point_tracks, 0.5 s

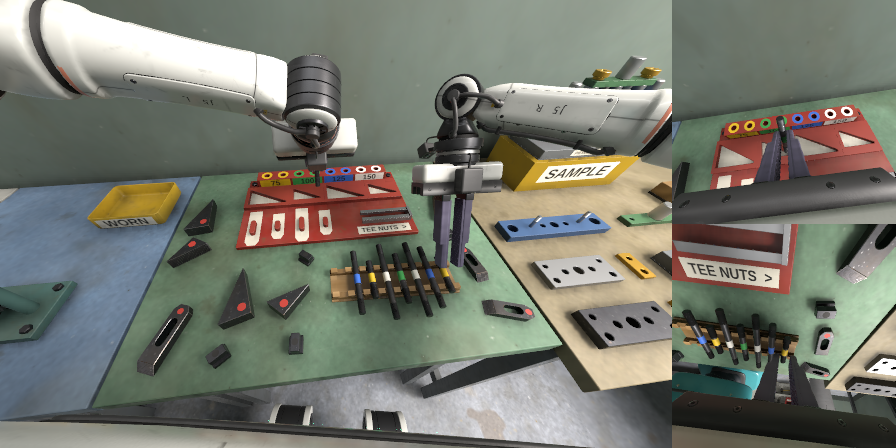R 203 63 402, 4 97 22, 100 -6 6, 18. L -44 -133 504, -7 2 100, 99 -8 7, 11. Base. Head 3 48. Camera 393, 0 -67 -74
0: (452.9, 190.9, 0.376)
1: (437.7, 258.8, 0.401)
2: (458.1, 257.4, 0.403)
10: (314.4, 144.2, 0.384)
11: (322.2, 163.7, 0.505)
12: (308.5, 164.5, 0.503)
base: (0.000, 0.000, 0.000)
head: (0.051, 0.836)

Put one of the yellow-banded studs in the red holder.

0: (453.2, 190.9, 0.375)
1: (437.9, 258.8, 0.401)
2: (458.3, 257.4, 0.403)
10: (311.7, 147.6, 0.436)
11: (316.3, 152.0, 0.553)
12: (308.2, 152.5, 0.551)
head: (0.049, 0.836)
